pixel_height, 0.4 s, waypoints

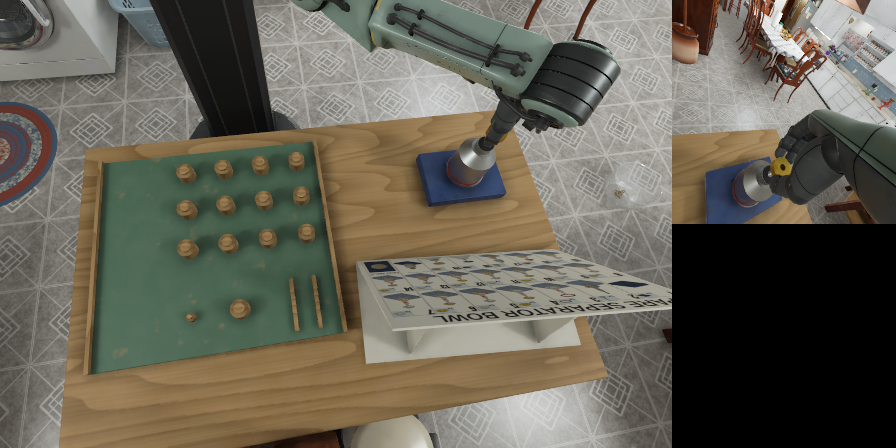R 317 518 377, 0 100 0, 60 0 80, 27, tips 20 33 148, 31 77 150, 9 80 150, -13 51 67. Base. Camera 707, 6 94 35, 100 -6 0

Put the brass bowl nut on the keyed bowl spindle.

R496130185500501499485t501513496i499495498m500491497r500500500 B501500500
